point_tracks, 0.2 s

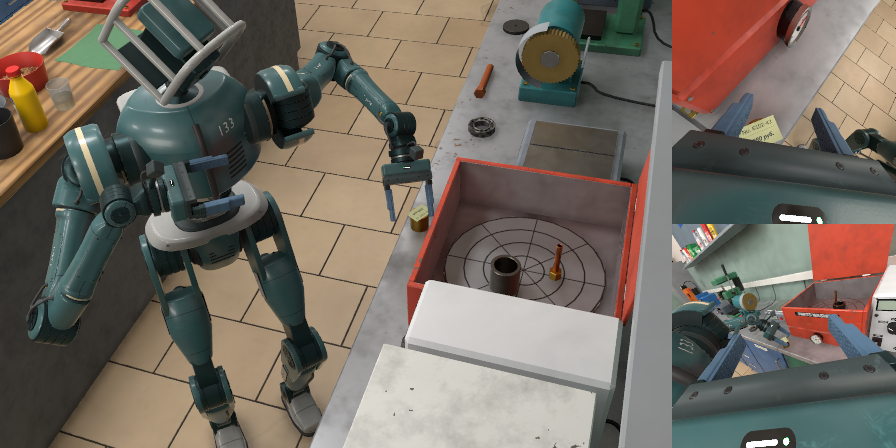R -201 -83 1427, 94 -24 25, 35 67 -66, 110. L 176 -24 1755, 13 99 -2, -99 13 -2, 78. Camera 1254, -8 -73 -68
0: (165.6, 193.6, 1.397)
1: (220.3, 158.1, 1.470)
2: (237.7, 201.3, 1.384)
10: (403.9, 161.7, 1.757)
11: (389.9, 215.6, 1.754)
12: (431.7, 210.0, 1.755)

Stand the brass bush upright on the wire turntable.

0: (165.7, 193.7, 1.397)
1: (220.4, 158.2, 1.470)
2: (237.9, 201.4, 1.384)
10: (405.5, 167.6, 1.775)
11: (393.3, 221.4, 1.771)
12: (434.3, 214.6, 1.775)
